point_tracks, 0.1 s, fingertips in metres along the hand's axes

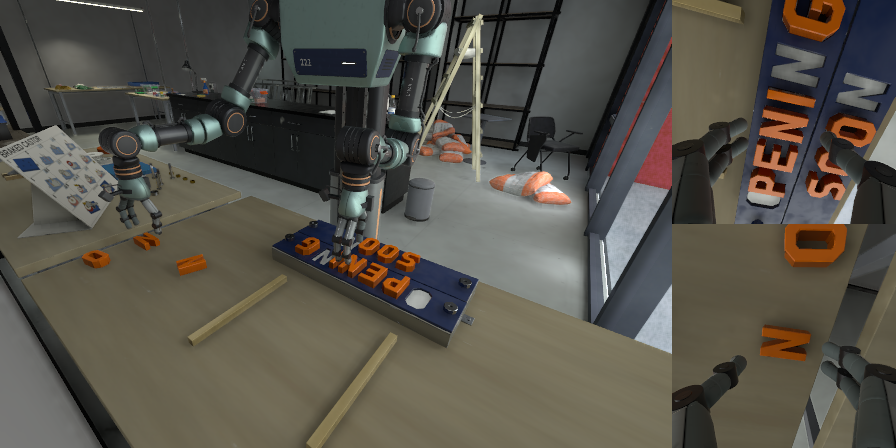R -546 5 862, -4 88 47, -93 -21 31, 82, tips 0 -50 145, 12 49 147, -12 49 147. L 37 52 707, -3 89 46, 44 -40 80, 79, tips 0 49 145, 12 -48 147, -12 -47 146. Base. Camera 479, 3 -89 -46
0: (131.8, 185.0, 0.806)
1: (156.7, 228.4, 0.847)
2: (130.5, 220.9, 0.878)
3 thumb: (0.000, -0.050, 0.145)
4 index: (0.012, 0.049, 0.147)
5 middle: (-0.012, 0.049, 0.147)
10: (353.8, 197.8, 0.652)
11: (358.9, 236.0, 0.747)
12: (342.0, 255.7, 0.667)
13 thumb: (0.000, 0.049, 0.145)
14 index: (0.012, -0.048, 0.147)
15 middle: (-0.012, -0.047, 0.146)
base: (0.000, 0.000, 0.000)

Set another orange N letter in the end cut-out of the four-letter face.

0: (133.6, 191.1, 0.814)
1: (158.3, 233.9, 0.855)
2: (132.2, 226.2, 0.887)
4 index: (0.012, 0.050, 0.146)
5 middle: (-0.012, 0.050, 0.147)
10: (353.7, 197.8, 0.652)
11: (358.9, 235.9, 0.747)
12: (341.9, 255.7, 0.667)
14 index: (0.012, -0.048, 0.146)
